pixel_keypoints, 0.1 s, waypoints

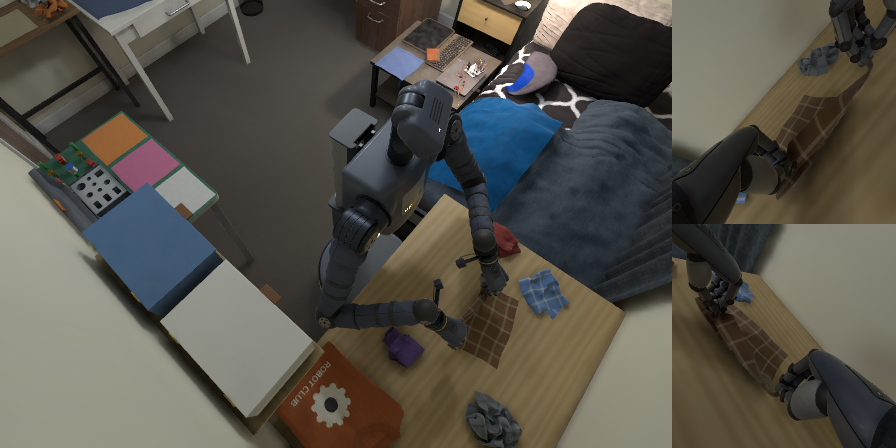R 374 354 1167, 8 46 89, 94 27 -23, 0, tips 14 52 119, 21 56 125, 4 54 124, -13 51 122, -27 53 109. L 523 230 1257, 6 48 88, -50 -75 44, 0, tips 17 -52 120, 19 -58 126, 3 -52 124, -13 -49 121, -27 -51 109. Base. Camera 1310, -3 -44 -90

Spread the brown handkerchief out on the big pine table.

R619648503608657503614660503t504516491i499483493m500493497r500501500l500500500 L656578503643592502647599503t503481489i501522491m501507497r500500500l500500500 B500500500
